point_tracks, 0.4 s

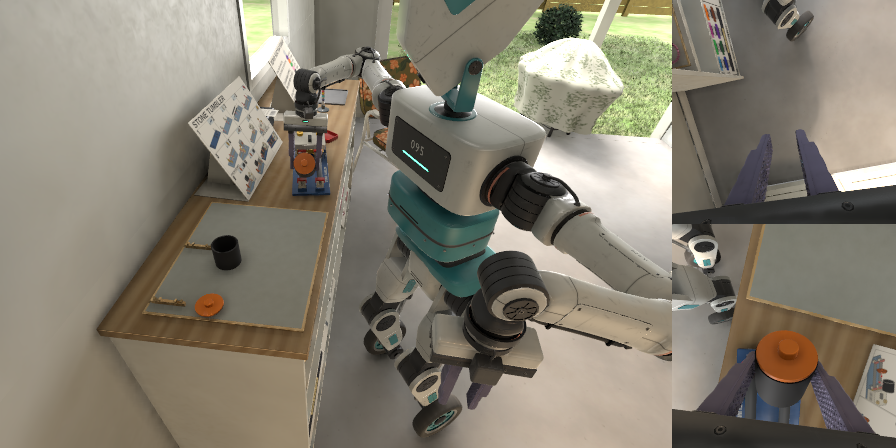R -99 -188 1198, -7 83 55, -100 -6 -3, 69. L 189 267 580, -2 77 64, 99 12 -11, 32. Base. Camera 750, 2 -77 -64
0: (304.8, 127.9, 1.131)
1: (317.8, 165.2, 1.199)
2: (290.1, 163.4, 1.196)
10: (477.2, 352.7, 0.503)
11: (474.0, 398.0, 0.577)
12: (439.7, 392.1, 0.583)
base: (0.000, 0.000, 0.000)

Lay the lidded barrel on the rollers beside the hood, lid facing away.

0: (306.6, 122.3, 1.165)
1: (318.0, 152.6, 1.259)
2: (295.1, 151.8, 1.255)
10: (477.0, 352.6, 0.503)
11: (473.8, 397.9, 0.577)
12: (439.5, 392.0, 0.583)
